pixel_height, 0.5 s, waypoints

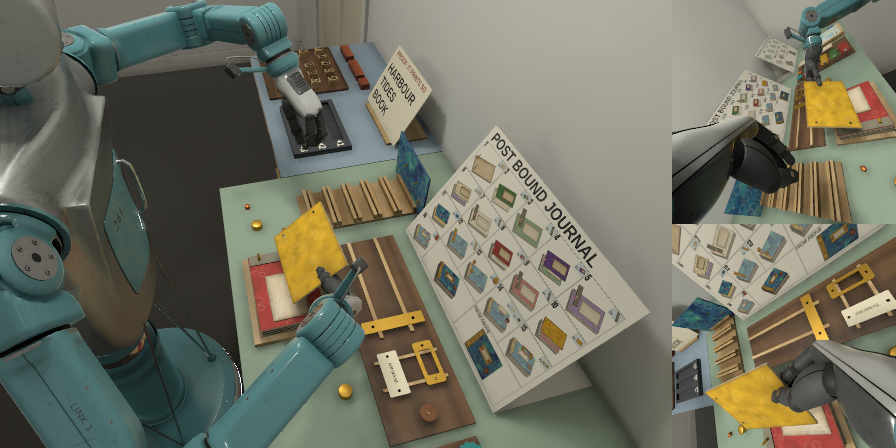R -17 657 471, -42 23 88, 56 83 4, 0, tips 14 42 124, 21 53 126, 2 54 124. L -61 574 741, 0 100 0, -75 0 66, 6, tips 15 -36 125, 21 -57 125, 4 -57 125. Base. Camera 781, 0 74 67, 100 -1 0

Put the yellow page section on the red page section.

R297293104477504562500t506538479i497474486m503487493 L303140208500500500501t500500500i500500500m500500500 B500500500
